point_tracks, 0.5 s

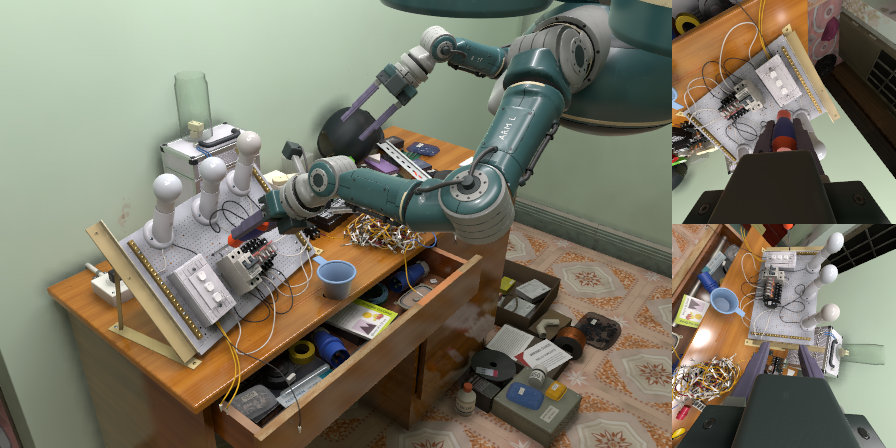R 40 -201 1273, -71 67 23, -69 -72 -2, 42. L -151 14 1049, -65 36 68, -72 1 -69, 25. Camera 909, 0 -86 -51
0: (397.1, 83.0, 1.246)
1: (365.0, 136.1, 1.273)
2: (344.0, 114.1, 1.272)
10: (287.9, 204.7, 0.968)
11: (234.7, 231.7, 1.033)
12: (256.7, 231.2, 1.065)

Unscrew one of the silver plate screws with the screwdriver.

0: (397.0, 82.9, 1.246)
1: (364.9, 136.1, 1.274)
2: (343.9, 114.0, 1.272)
10: (276.2, 218.7, 0.982)
11: (228.7, 244.1, 1.053)
12: (238.3, 244.2, 1.067)
